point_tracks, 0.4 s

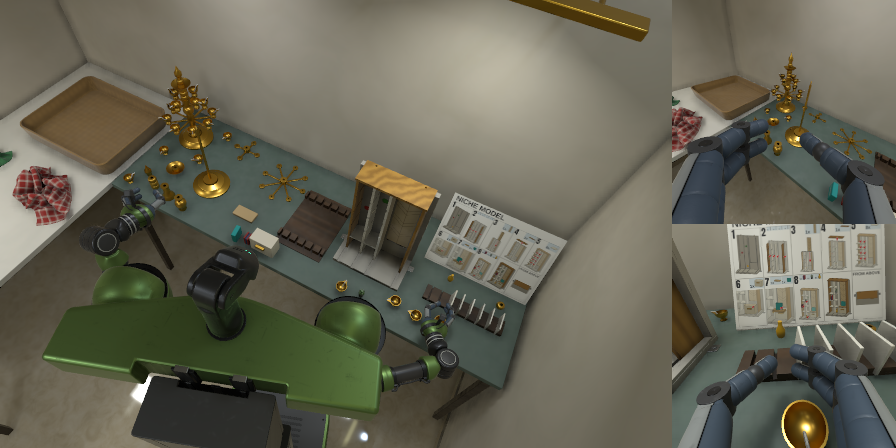R 386 300 1529, 44 -53 72, 88 41 -24, 13, tips 0 -16 145, 12 15 146, -12 15 147. L -579 -92 1290, -14 -58 80, 99 -7 13, 34, tips 0 26 145, 12 -25 147, -12 -25 146. Base. Camera 2276, 6 -56 -83
0: (432.4, 329.3, 1.442)
1: (437.1, 303.6, 1.533)
2: (445.8, 307.8, 1.525)
3: (0.000, -0.016, 0.145)
4: (0.012, 0.015, 0.146)
5: (-0.012, 0.015, 0.147)
10: (136.3, 215.4, 1.194)
11: (154.7, 192.6, 1.293)
12: (136.4, 193.6, 1.286)
13: (0.000, 0.026, 0.145)
14: (0.012, -0.025, 0.147)
15: (-0.012, -0.025, 0.146)
base: (0.000, 0.000, 0.000)

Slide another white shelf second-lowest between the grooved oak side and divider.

0: (441.1, 329.9, 1.468)
1: (445.3, 303.8, 1.556)
2: (453.5, 308.5, 1.551)
10: (136.5, 215.4, 1.194)
11: (154.9, 192.5, 1.293)
12: (136.5, 193.5, 1.286)
